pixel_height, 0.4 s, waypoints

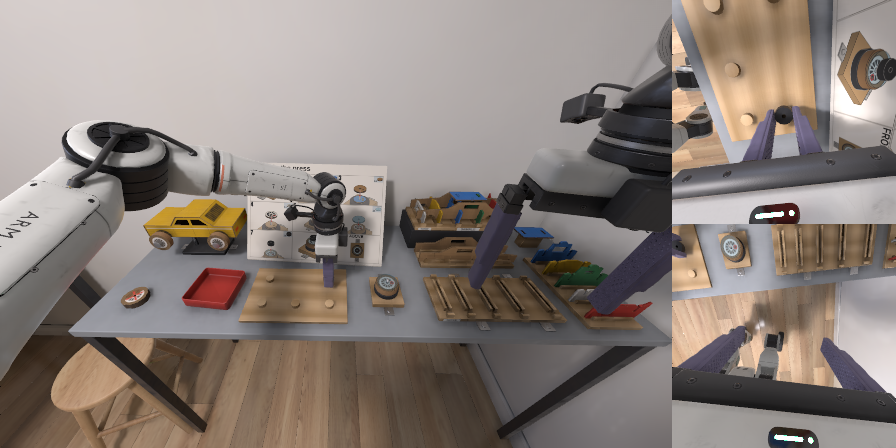R 256 230 188, 0 100 0, 96 0 -27, 128. L -18 463 413, 0 100 1, 3 -1 100, 29. Base. Camera 501, 0 57 82, 100 0 0

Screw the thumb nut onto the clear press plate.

R536287271 L347265088500497500490 B500500500
